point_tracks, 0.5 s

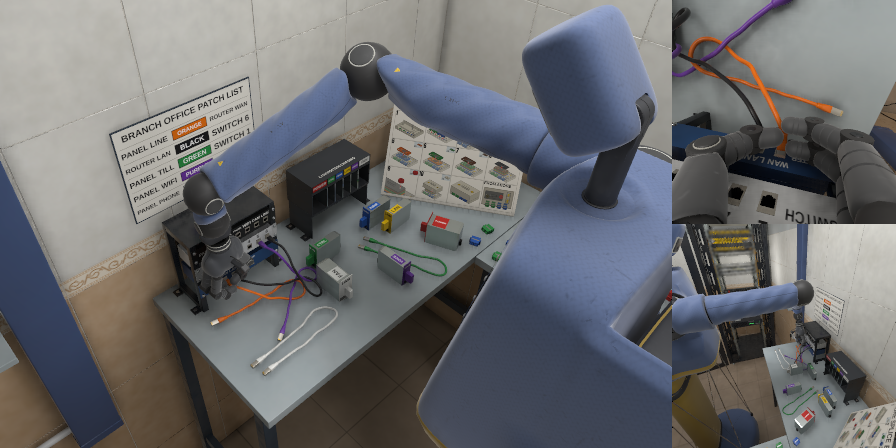R -268 159 1506, 2 63 78, -66 59 -46, 0, tips 0 -12 159, 15 6 161, -15 13 161. Base. Camera 1205, 1 -74 -67
0: (222.5, 257.7, 1.412)
1: (233.4, 282.3, 1.510)
2: (227.6, 287.3, 1.501)
3: (0.000, -0.012, 0.159)
4: (0.015, 0.006, 0.161)
5: (-0.015, 0.013, 0.161)
base: (0.000, 0.000, 0.000)

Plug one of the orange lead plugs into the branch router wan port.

0: (223.3, 258.2, 1.409)
1: (237.0, 280.3, 1.511)
2: (225.6, 290.2, 1.494)
3: (0.000, -0.021, 0.158)
4: (0.015, 0.020, 0.160)
5: (-0.015, 0.020, 0.160)
